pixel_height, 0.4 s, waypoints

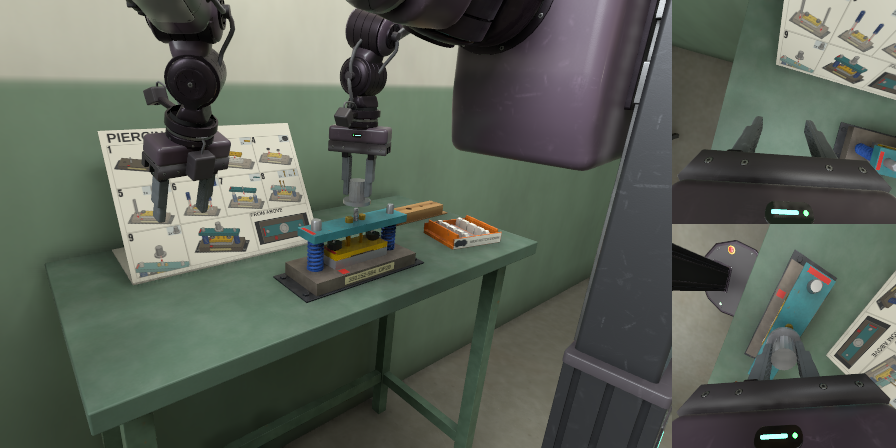R 50 216 810, 0 100 0, -95 1 32, 31. L -230 208 630, -25 94 24, 67 -1 74, 60. Base. Camera 391, 1 34 94, 100 -4 0

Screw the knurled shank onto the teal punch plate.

R356188175500423501469 L181207183 B500500500
